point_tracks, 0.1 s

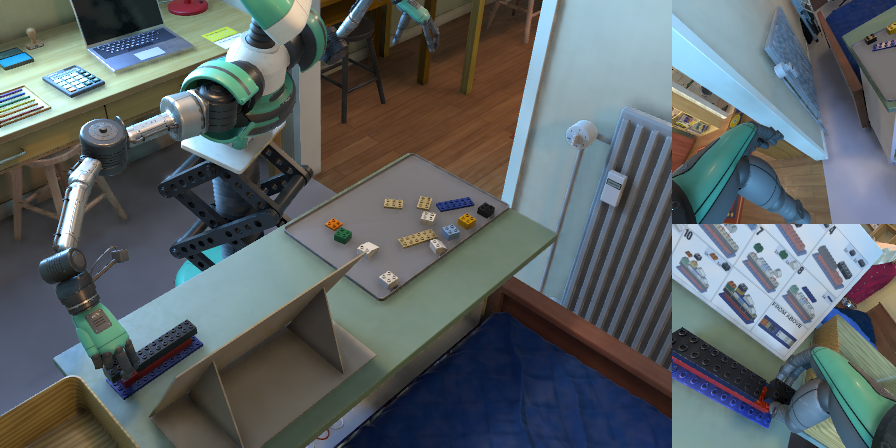R -410 267 1315, -1 77 64, 70 46 -54, 25, tips 16 26 124, 24 66 125, 7 66 125, -10 43 56, -22 42 51. L 234 -539 2065, -1 77 64, -92 -25 29, 96, tips 15 12 123, 21 -106 124, 4 -106 125, -13 -107 122, -28 -104 102. Base. Camera 1115, 1 -77 -64
0: (108.1, 320.0, 1.239)
1: (114.1, 356.0, 1.328)
2: (126.8, 369.5, 1.303)
3: (0.016, 0.026, 0.124)
4: (0.024, 0.066, 0.125)
5: (0.007, 0.066, 0.125)
6: (-0.010, 0.043, 0.056)
7: (-0.022, 0.042, 0.051)
10: (416.5, 4.5, 1.988)
11: (394.6, 40.0, 2.082)
12: (431.5, 46.9, 2.048)
13: (0.015, 0.012, 0.123)
14: (0.021, -0.106, 0.124)
15: (0.004, -0.106, 0.125)
16: (-0.013, -0.107, 0.122)
17: (-0.028, -0.104, 0.102)
base: (0.000, 0.000, 0.000)

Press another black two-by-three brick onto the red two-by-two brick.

0: (108.4, 321.6, 1.242)
1: (116.6, 359.4, 1.327)
2: (125.0, 368.6, 1.310)
3: (0.019, 0.059, 0.111)
4: (0.021, 0.048, 0.119)
5: (0.005, 0.052, 0.119)
7: (-0.021, 0.042, 0.051)
10: (416.4, 4.5, 1.989)
11: (394.6, 39.9, 2.082)
12: (431.6, 46.9, 2.049)
